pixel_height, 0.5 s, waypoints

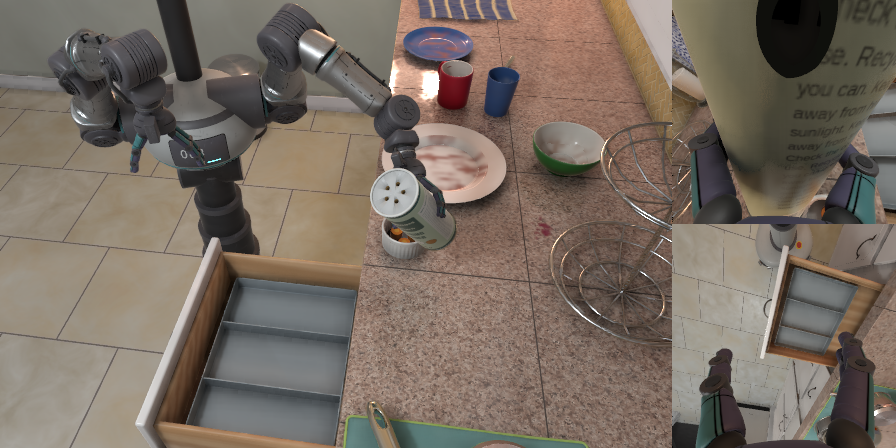R -265 521 625, 0 100 0, 98 0 19, 83, tips 0 -50 96, 8 49 97, -8 49 97. L 118 612 591, 16 50 -85, -88 46 11, 63, tips 0 37 96, 8 -37 97, -8 -38 97. Camera 970, -1 73 69, 100 2 0

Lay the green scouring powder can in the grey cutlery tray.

R166161449 L314243341541547468485t500464492i500531495m500532495
